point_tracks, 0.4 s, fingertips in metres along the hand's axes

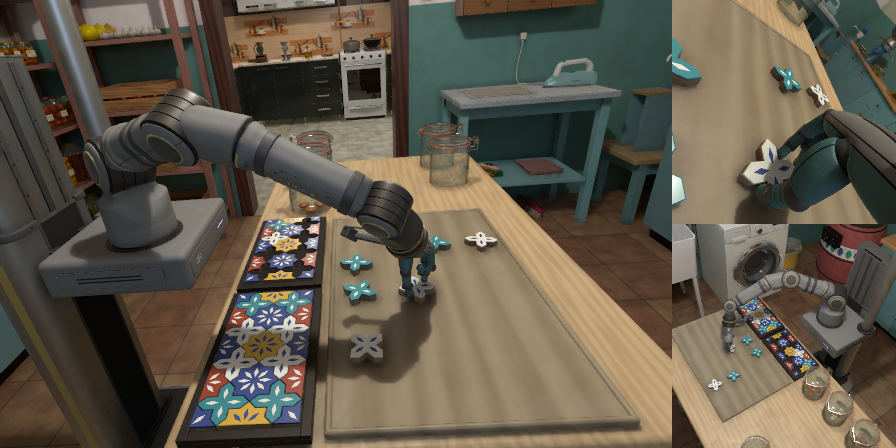R 143 104 699, 8 89 45, 67 -38 64, 22, tips 12 15 104, 13 63 106, 6 37 63. Base. Camera 1223, -8 -89 -44
0: (416.9, 221.2, 0.645)
1: (409.5, 288.1, 0.685)
2: (422.5, 276.6, 0.712)
3 thumb: (0.012, 0.015, 0.104)
4 index: (0.013, 0.063, 0.106)
5 middle: (0.006, 0.037, 0.063)
base: (0.000, 0.000, 0.000)

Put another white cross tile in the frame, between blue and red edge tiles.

0: (416.8, 222.6, 0.646)
1: (410.6, 288.3, 0.689)
2: (421.4, 278.7, 0.711)
3 thumb: (0.012, 0.020, 0.104)
4 index: (0.013, 0.057, 0.106)
